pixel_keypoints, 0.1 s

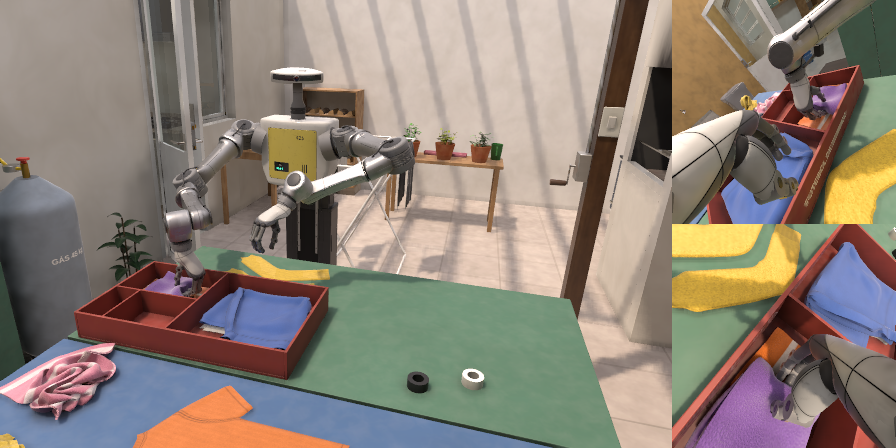R -506 209 1572, -50 75 42, 82 57 -5, 29, tips 15 27 134, 25 71 135, 6 73 135, -12 73 131. L -235 74 1563, -10 96 28, 75 -11 65, 34, tips 14 -26 134, 25 -76 135, 7 -76 135, -12 -77 132. Base. Camera 1595, 2 -94 -34

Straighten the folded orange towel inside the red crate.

R362553500343587500353597500t501503500i500496500m500496500r500495500 L430480500436530502420533498t500500500i500500500m500501500r500501500 B500500500
